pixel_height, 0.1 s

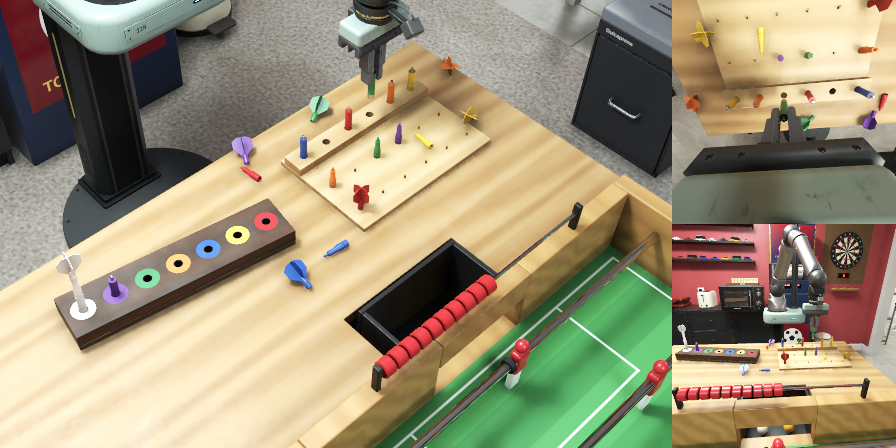R 74 1014 1197, 0 100 0, -73 0 -68, 10. Base. Camera 1130, 1 76 65, 100 -1 0

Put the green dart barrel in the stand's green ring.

R363067140500501500490 B500500500
